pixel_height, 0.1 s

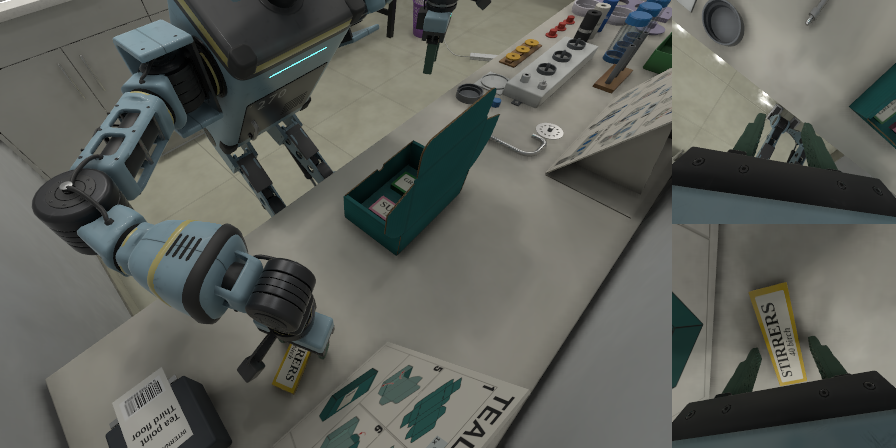R -88 582 163, -1 100 0, -93 -1 37, 66. L 211 423 787, 0 100 1, -34 1 -94, 51. Base. Camera 595, -4 81 58, 100 5 0

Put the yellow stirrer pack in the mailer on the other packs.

R302342013500500500462 L429061172 B500500500
